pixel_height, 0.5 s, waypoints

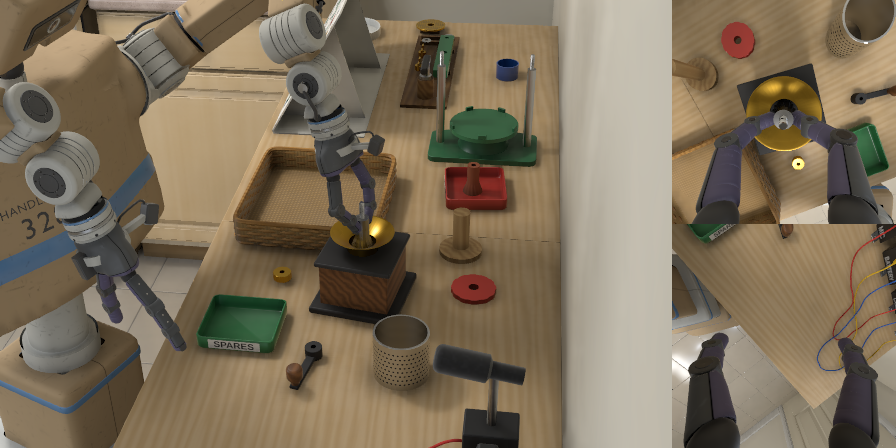R -269 824 1068, 29 96 -5, 67 -24 -70, 126, tips 0 -74 146, 0 74 147. L 8 882 1395, 27 95 -17, -53 0 -85, 15, tips 0 16 145, 0 -16 146. Base. Camera 1025, -2 54 84, 100 3 0

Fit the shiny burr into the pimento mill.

R144326200 L359220141500500500516t500509500i500492500 B500500500
